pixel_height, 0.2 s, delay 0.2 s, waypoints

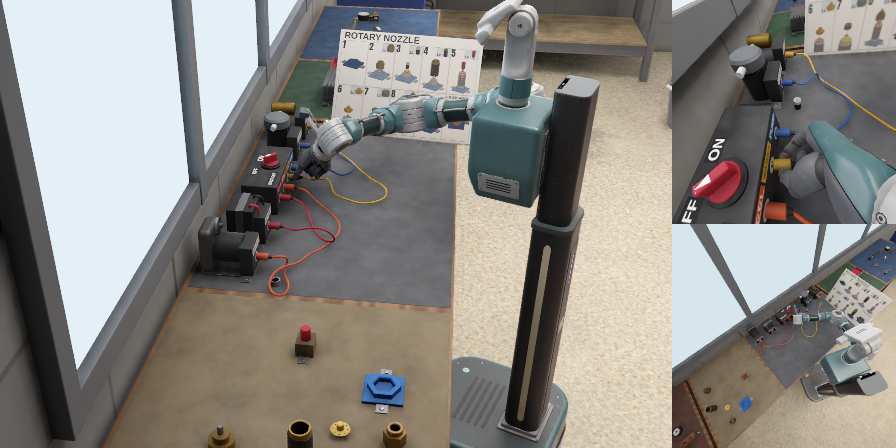R -111 1080 2046, -68 73 -1, 31 29 91, 0, tips 8 40 121, 15 64 126, 6 46 62, -10 43 56, -22 42 51. Base. Camera 1128, 0 52 86, 100 0 0

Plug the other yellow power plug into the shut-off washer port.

R288174049500500501500t511531483i510455475m500499501r500500500l500500500 B500500500
